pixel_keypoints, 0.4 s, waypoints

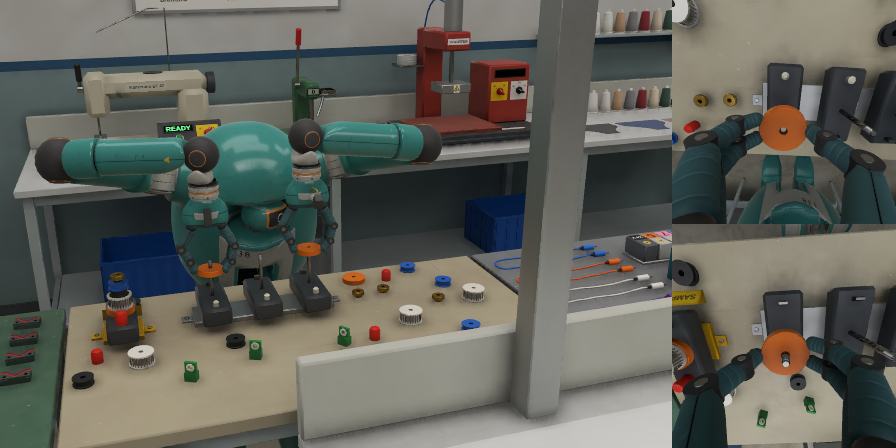R -262 86 1508, 1 95 32, 96 -11 27, 45, tips 0 -31 145, 12 32 146, -12 31 146. L -60 44 1558, 1 95 32, -96 10 -28, 45, tips 0 32 145, 12 -31 146, -12 -31 146. Base. Camera 688, -1 -95 -33

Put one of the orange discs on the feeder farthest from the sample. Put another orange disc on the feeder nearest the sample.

R371510510363593511387588508t500514496i500487497m500488498 L471484510461565512483561509t500484496i500513497m500513497 B500500500
